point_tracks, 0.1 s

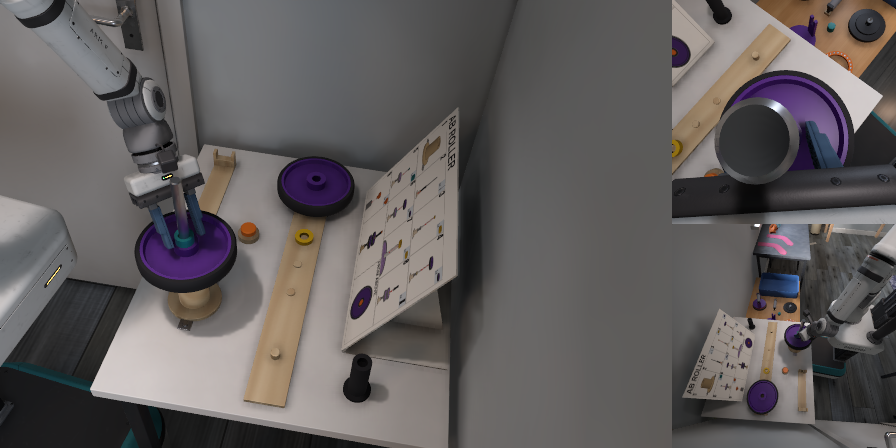R -254 17 1009, 22 90 38, -81 39 -44, 46. Camera 952, 7 -68 -73
0: (158.7, 165.9, 0.963)
1: (200.6, 225.3, 1.024)
2: (164.0, 241.0, 0.994)

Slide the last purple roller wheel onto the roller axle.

0: (156.0, 161.0, 0.965)
1: (198.0, 220.6, 1.025)
2: (161.4, 236.2, 0.996)
